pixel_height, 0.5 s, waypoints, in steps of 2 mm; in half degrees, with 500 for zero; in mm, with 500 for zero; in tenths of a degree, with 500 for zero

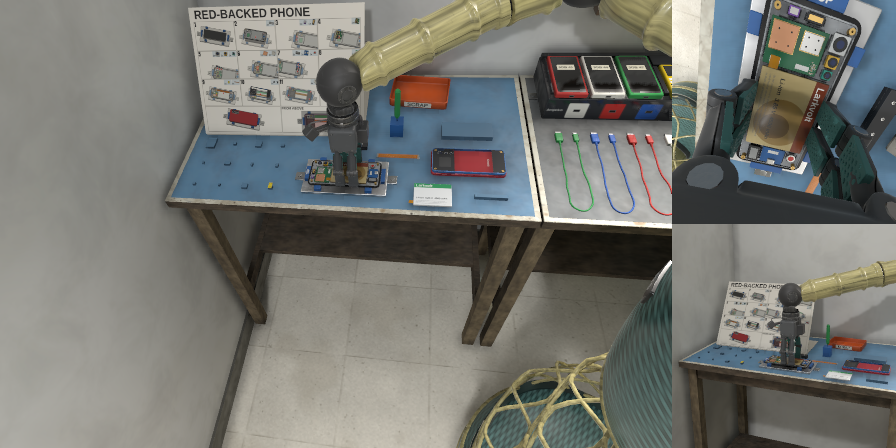R -39 729 687, 1 100 0, 14 0 99, 62. Base. Camera 1585, -8 81 59, 100 9 0

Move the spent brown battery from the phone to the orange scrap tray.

R348165431500500500496 B500500500
